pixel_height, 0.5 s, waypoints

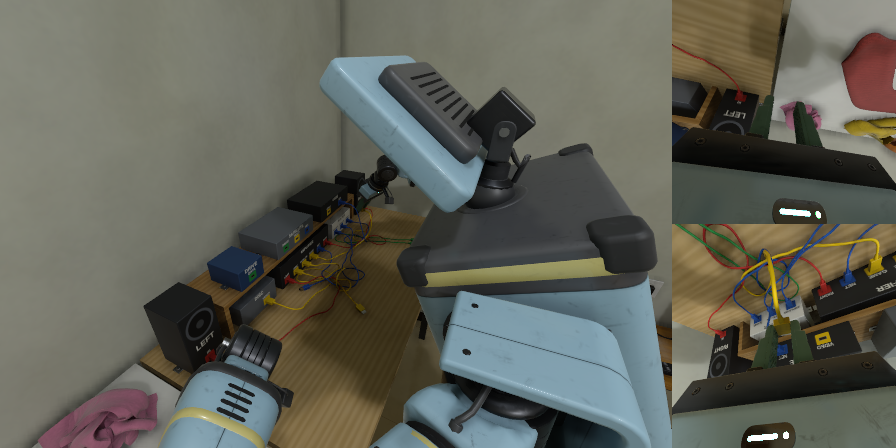R 94 522 1083, -37 86 35, -68 1 -73, 19. L -221 566 351, -44 87 23, -47 0 -88, 28. Base. Camera 706, -1 48 88, 100 1 0

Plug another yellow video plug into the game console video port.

R342211163500469499481 L222396140 B500500500
